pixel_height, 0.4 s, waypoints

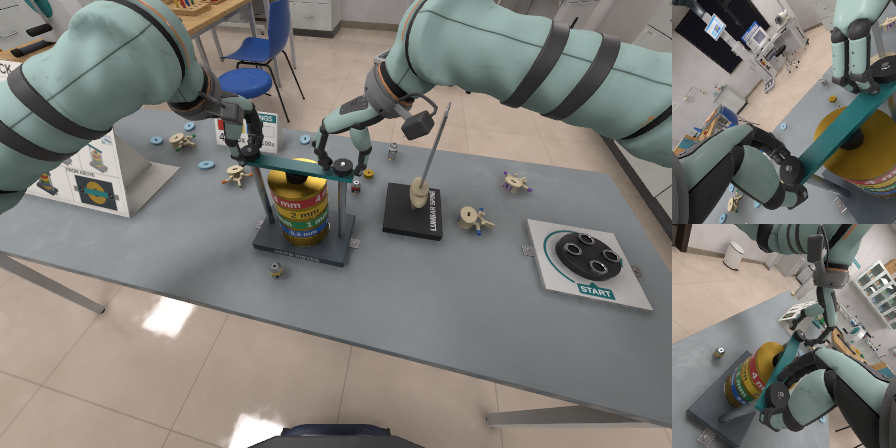R 10 264 325, 0 100 0, -95 0 32, 38, tips 13 14 105, 18 65 106, 4 65 105. L -146 264 364, 0 100 0, -24 0 -97, 39, tips 12 -14 104, 17 -65 105, 3 -65 105. Base. Head 0 36. Camera 477, 0 79 62, 100 0 0

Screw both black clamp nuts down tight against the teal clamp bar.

R342165213500500500487t500507500i500493500m500493500 L248150214500500500489t500495500i500507500m500507500 B500500500
